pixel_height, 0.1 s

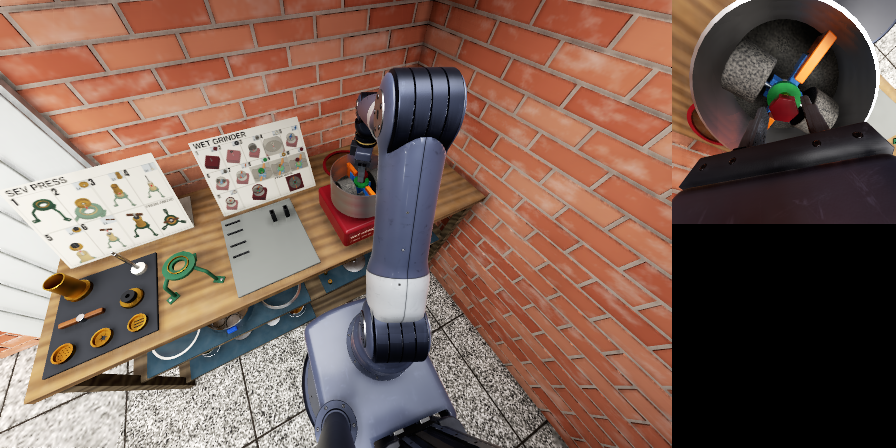R 90 522 586, -1 100 0, -23 0 -97, 48. Base. Camera 757, 0 81 58, 100 0 0

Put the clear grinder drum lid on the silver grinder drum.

R362166263500500500500 B500500500
